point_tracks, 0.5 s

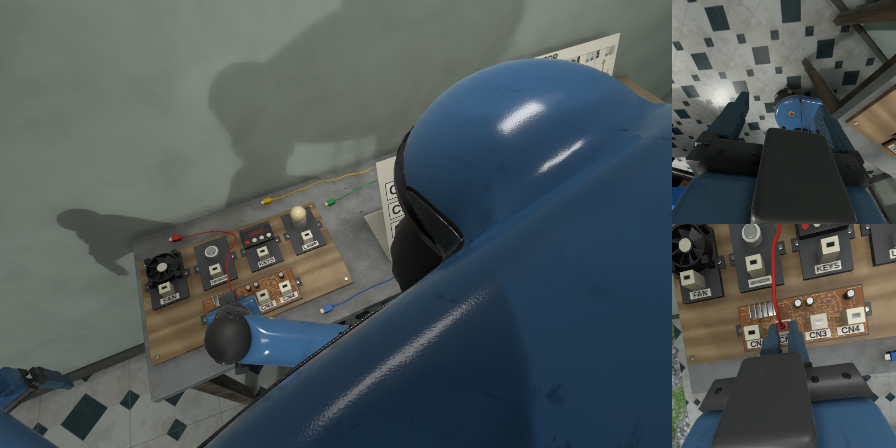R -220 180 735, -23 0 97, 91 -34 22, 15. L -566 344 620, 0 54 84, 66 -64 40, 94. Base. Head -49 58. Camera 798, 0 -54 -84
0: (233.3, 318.1, 0.618)
1: (229.4, 306.2, 0.731)
2: (244.7, 300.1, 0.739)
10: (-21.8, 399.0, 0.518)
11: (66.3, 379.3, 0.643)
12: (4.4, 431.2, 0.597)
base: (0.000, 0.000, 0.000)
head: (-0.854, 1.004)

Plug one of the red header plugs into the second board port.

0: (233.7, 318.7, 0.624)
1: (232.6, 305.4, 0.738)
2: (241.3, 301.9, 0.743)
10: (-21.8, 399.1, 0.518)
11: (66.3, 379.4, 0.643)
12: (4.4, 431.2, 0.597)
